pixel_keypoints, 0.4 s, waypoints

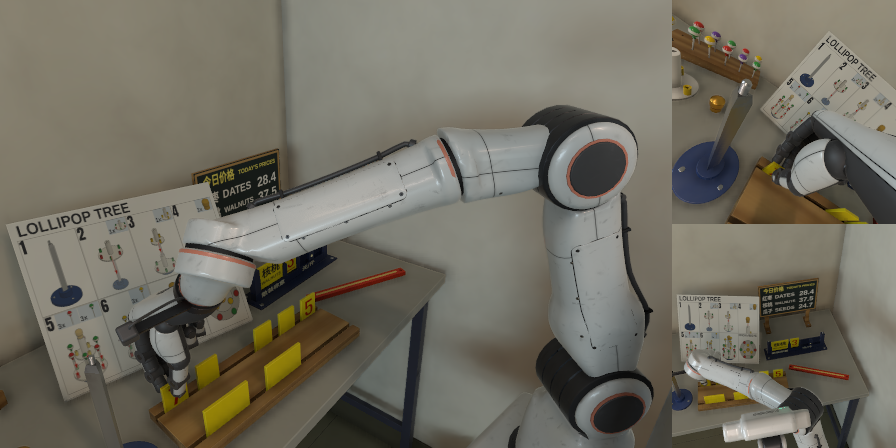R -253 241 666, -1 92 40, -77 -26 58, 3, tips 21 53 178, 34 78 178, 9 78 179, -14 57 94, -31 56 84. Base. Camera 562, 1 -91 -41

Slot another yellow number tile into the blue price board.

R324632499340733501333724497t501516494i499494498m499492496r500500496l501501496 B500500500
